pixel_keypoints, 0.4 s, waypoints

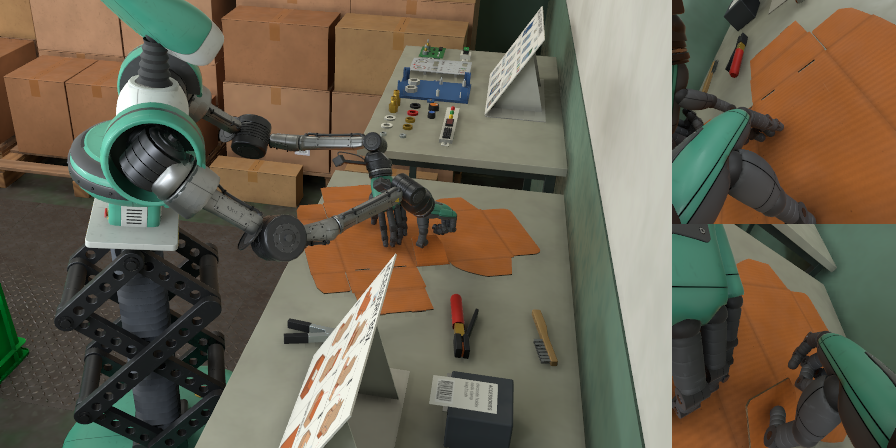R 237 41 1887, 9 85 51, 68 -43 59, 30, tips 16 16 107, 16 78 108, 6 44 74, -10 40 66, -21 39 59. L 114 19 1958, 1 88 47, -25 -45 86, 96, tips 15 13 123, 21 -106 124, 4 -107 125, -13 -107 122, -28 -104 102. Base. Camera 993, 2 -87 -49

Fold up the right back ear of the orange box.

R594460508589531508602518507t501500501i500501500m500500500r500500500l500500500 L544458507536505505549536509t502482504m499513503 B500500500
